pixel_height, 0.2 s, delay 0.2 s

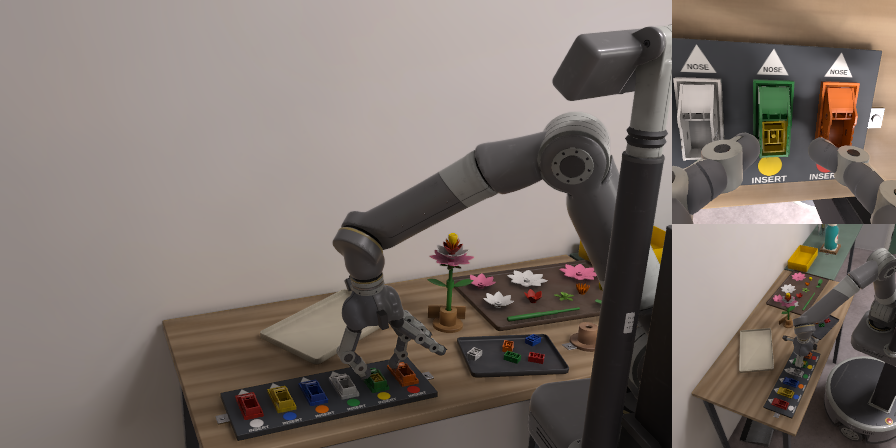R 83 784 1272, 14 99 10, 93 -16 34, 38, tips 0 -31 175, 30 118 162, 0 30 178, -30 119 162. Camera 845, 0 36 93, 100 0 0

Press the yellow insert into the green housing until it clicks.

R390358065496500497504t500498500i500506495m500502500r500507493
